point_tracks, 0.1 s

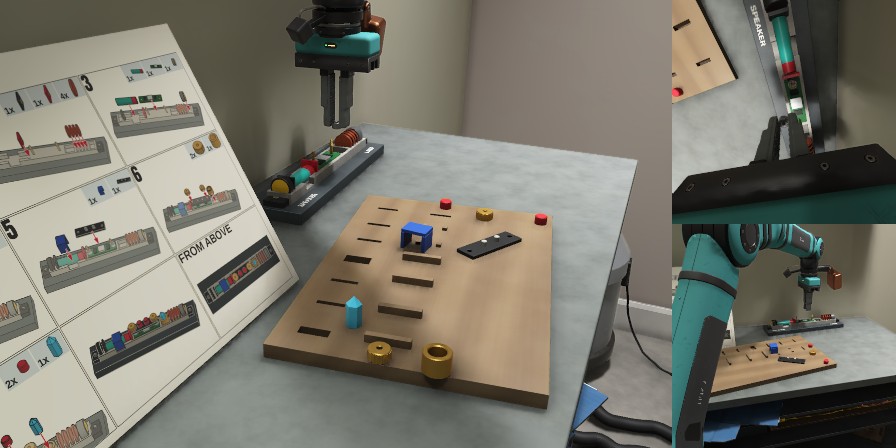R 1 -154 989, -1 92 40, -92 -16 35, 13. Camera 358, 1 -92 -40
0: (336.5, 32.1, 0.942)
1: (346.2, 118.1, 0.984)
2: (325.6, 115.8, 0.995)

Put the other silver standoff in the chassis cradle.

0: (331.1, 41.5, 0.985)
1: (339.0, 123.2, 1.028)
2: (322.4, 121.3, 1.038)
